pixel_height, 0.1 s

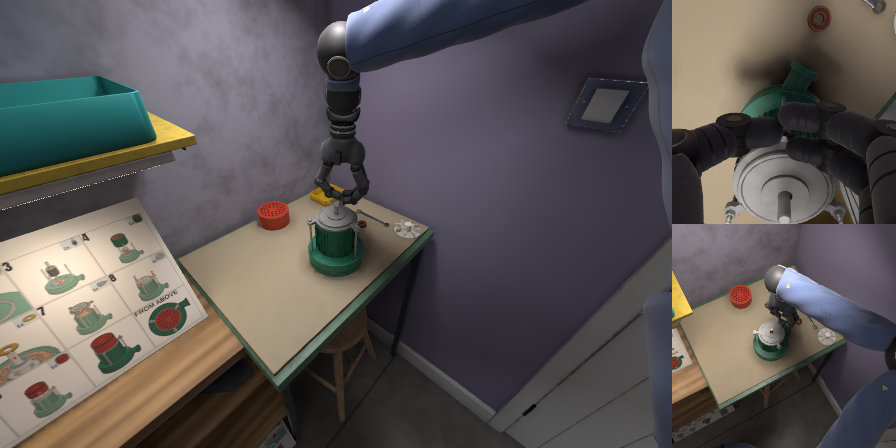R 16 374 620, 0 100 0, 96 0 -29, 0, tips 0 -12 158, 15 5 157, -15 13 161. Base. Head -8 36. Camera 536, 0 60 80, 100 0 0

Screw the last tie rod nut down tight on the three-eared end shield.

R342199161500547500500t500507496i500500500m500492496 B500500500 E500500
